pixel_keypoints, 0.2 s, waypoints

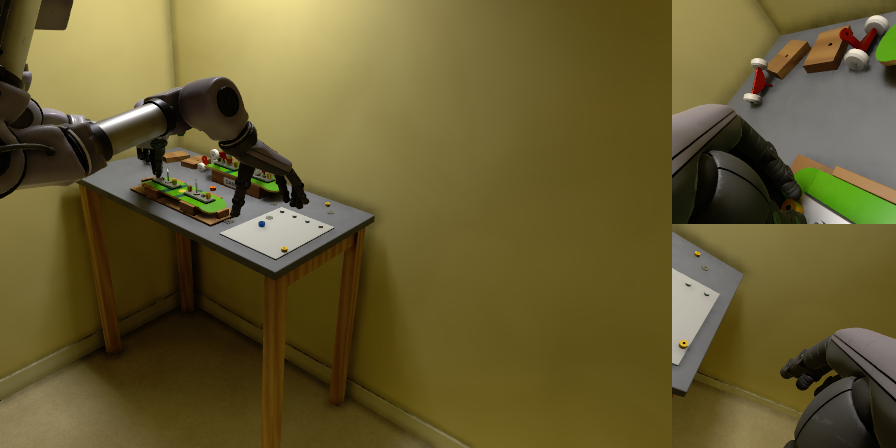R -135 -36 854, -8 90 43, 77 -22 61, 96, tips 15 -12 123, 26 105 124, 5 106 125, -16 106 122, -40 102 103. L -549 -164 1410, -9 90 43, 40 42 -81, 8, tips 15 -34 125, 21 -57 126, 5 -58 126, -11 -40 66, -27 -37 59. Base. Camera 1348, 8 -90 -43

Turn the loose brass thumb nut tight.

R429376500 L320363500323421503322418497t500497499i499505499m500502499r500500500l500500500 B500500500
